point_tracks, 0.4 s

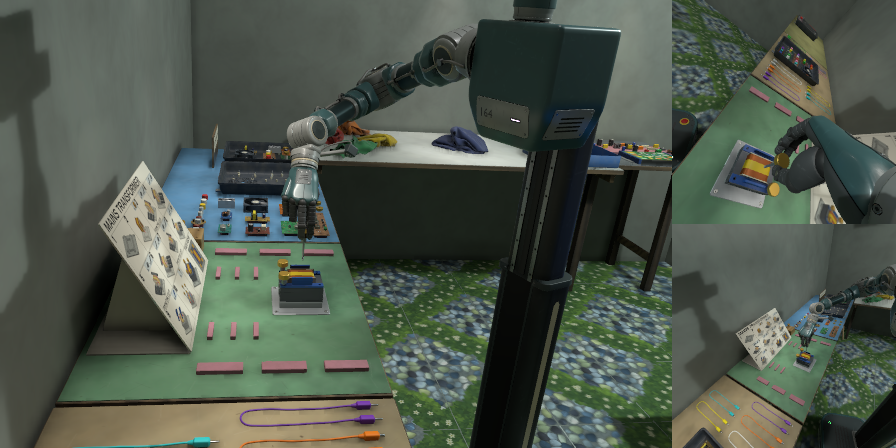R -66 16 1276, -8 93 36, -1 36 -93, 16, tips 15 30 124, 24 59 125, 6 63 125, -10 43 56, -22 41 51. Base. Camera 644, 7 -93 -35
0: (308.4, 178.3, 1.233)
1: (305.5, 227.2, 1.293)
2: (304.5, 233.2, 1.259)
3: (0.015, 0.030, 0.124)
4: (0.024, 0.059, 0.125)
5: (0.006, 0.063, 0.125)
6: (-0.010, 0.043, 0.056)
7: (-0.022, 0.041, 0.051)
base: (0.000, 0.000, 0.000)

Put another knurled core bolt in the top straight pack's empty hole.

0: (325.0, 196.7, 1.218)
1: (320.7, 246.9, 1.270)
2: (321.8, 250.8, 1.250)
3: (0.015, 0.042, 0.120)
4: (0.023, 0.054, 0.123)
5: (0.006, 0.055, 0.122)
6: (-0.010, 0.043, 0.055)
7: (-0.021, 0.041, 0.051)
